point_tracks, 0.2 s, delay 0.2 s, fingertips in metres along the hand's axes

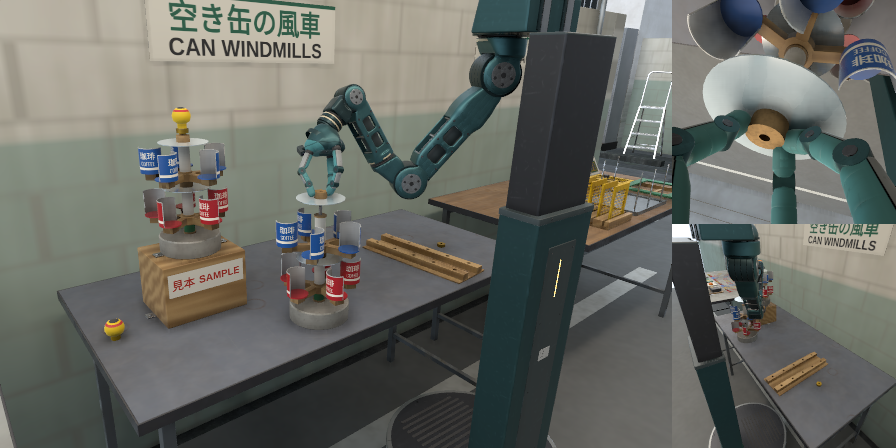R -20 -83 1197, 6 99 -12, 97 -3 23, 18, tips 0 -39 154, 6 3 151, -6 3 151. Base. Camera 643, 2 -95 -32
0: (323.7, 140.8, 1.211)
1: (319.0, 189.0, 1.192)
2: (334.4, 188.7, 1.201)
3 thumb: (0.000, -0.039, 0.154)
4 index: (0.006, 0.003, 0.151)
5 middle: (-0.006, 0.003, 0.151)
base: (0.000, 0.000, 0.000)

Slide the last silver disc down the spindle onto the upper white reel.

0: (323.8, 154.1, 1.222)
1: (322.1, 202.0, 1.204)
2: (331.4, 201.8, 1.210)
3 thumb: (0.000, -0.031, 0.153)
4 index: (0.001, 0.000, 0.147)
5 middle: (-0.001, 0.000, 0.147)
